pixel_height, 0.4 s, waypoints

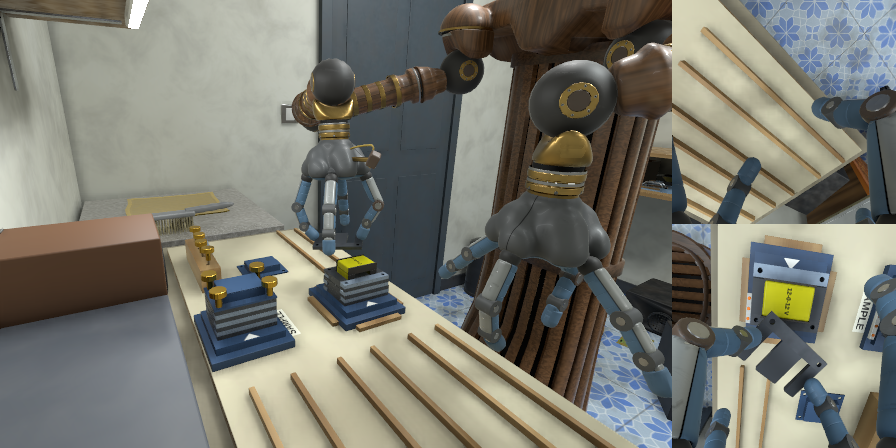R 9 246 717, 6 99 -10, -99 7 13, 75, tips 0 -46 179, 115 0 177, 1 48 179, -116 0 177. L 255 276 435, 0 100 0, 87 0 49, 88, tips 0 54 179, 146 0 158, 0 -54 179, -146 0 157. Camera 391, 1 31 95, 100 -2 0

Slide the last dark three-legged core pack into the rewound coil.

R368251141487439504485t500529487i500500500m500457479r500500500 L525325114500500500499t500501500i501500500m500500500r500500501
